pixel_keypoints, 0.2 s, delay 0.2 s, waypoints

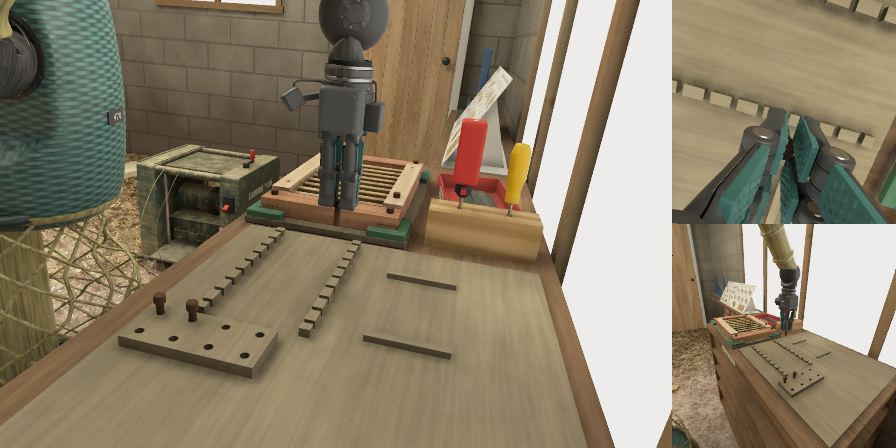R 4 -42 679, -8 93 36, 26 -33 91, 8. Base. Camera 344, 7 -93 -36

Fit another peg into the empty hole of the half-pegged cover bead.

R540312650532428649534424635 B500500500
